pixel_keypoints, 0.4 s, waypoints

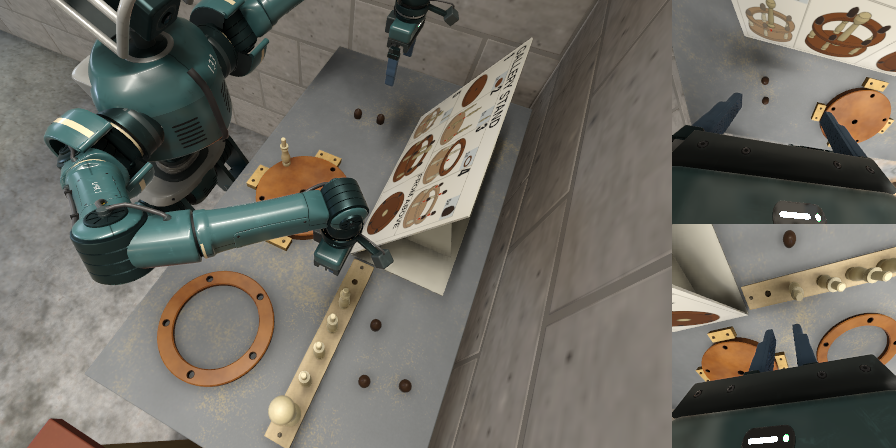R 4 73 712, -3 49 87, -43 78 -45, 25. L 152 -379 873, -3 49 87, -44 78 -45, 110. Base. Camera 820, 2 -49 -87

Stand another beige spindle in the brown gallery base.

R513552496514575496504604496 L572188500
